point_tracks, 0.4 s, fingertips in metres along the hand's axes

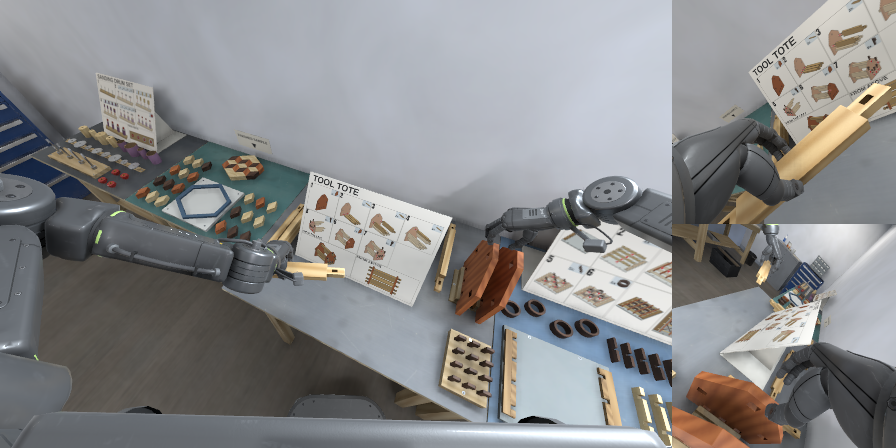R 401 45 587, 0 63 78, -90 -34 28, 32, tips 12 17 105, 20 62 105, 5 62 105, -8 34 55, -18 33 50. L -124 107 600, 0 62 78, -8 78 -62, 32, tips 13 -16 104, 19 -61 105, 5 -60 105, -8 -34 49, -17 -32 45. Base. Camera 740, 0 -63 -78
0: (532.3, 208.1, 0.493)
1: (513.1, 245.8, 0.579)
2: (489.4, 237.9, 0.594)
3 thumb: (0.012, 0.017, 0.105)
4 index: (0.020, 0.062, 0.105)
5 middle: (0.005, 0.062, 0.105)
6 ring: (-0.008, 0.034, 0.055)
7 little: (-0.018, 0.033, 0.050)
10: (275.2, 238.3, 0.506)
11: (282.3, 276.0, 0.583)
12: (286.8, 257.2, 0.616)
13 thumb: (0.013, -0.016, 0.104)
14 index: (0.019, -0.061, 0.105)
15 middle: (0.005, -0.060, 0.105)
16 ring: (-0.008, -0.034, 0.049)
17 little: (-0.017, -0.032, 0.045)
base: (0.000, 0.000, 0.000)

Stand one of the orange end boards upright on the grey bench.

0: (522.4, 219.0, 0.520)
1: (505.5, 253.5, 0.606)
2: (482.9, 245.7, 0.620)
3 thumb: (0.013, 0.017, 0.105)
10: (275.2, 238.2, 0.506)
11: (283.0, 273.2, 0.588)
12: (286.2, 259.7, 0.611)
13 thumb: (0.016, -0.049, 0.092)
14 index: (0.018, -0.044, 0.100)
15 middle: (0.005, -0.044, 0.099)
